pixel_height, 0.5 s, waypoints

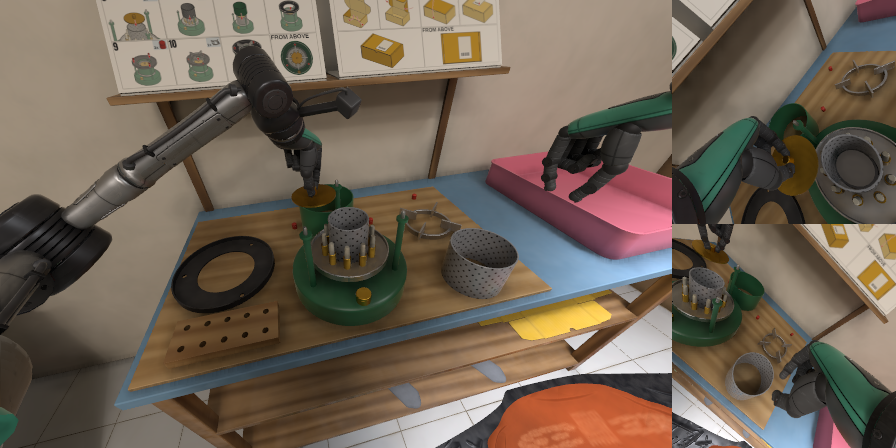R 338 188 320, 0 100 0, -38 0 92, 9, tips 15 30 124, 15 64 126, 7 44 74, -10 40 66, -22 39 59. L -57 229 429, 0 100 -1, -17 -1 -98, 2, tips 15 -35 124, 16 -59 125, 7 -45 63, -10 -42 56, -22 -42 51. Base. Head 17 29. Camera 464, -3 60 80, 100 4 0

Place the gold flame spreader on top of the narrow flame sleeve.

R564187276500500500499t500500500i500499500m500500500r500500500l500500500 L347201225500500500498t501492498i501507498m500500500r500500500l501501501 B500500500
